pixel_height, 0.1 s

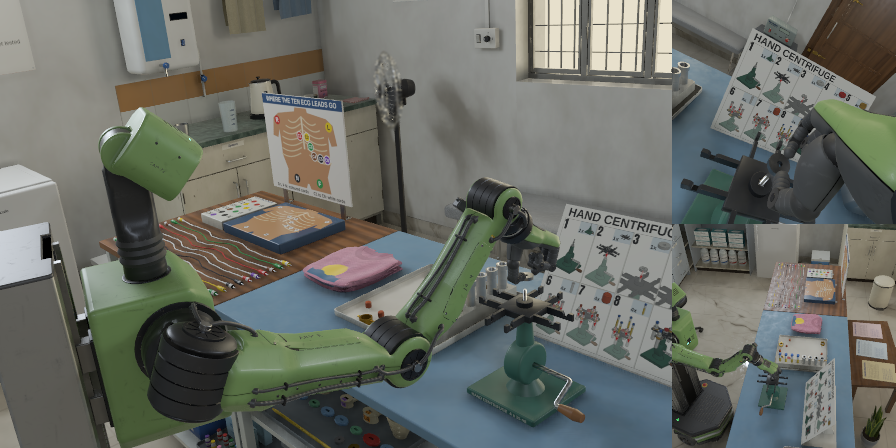R 298 545 1140, -1 99 13, 85 -6 52, 9, tips 18 29 107, 18 63 108, 6 44 65, -10 42 58. Base. Camera 791, -3 33 94, 100 10 0

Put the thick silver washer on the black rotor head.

R528281240500499500491t500502498i501496498m500500500r500500500
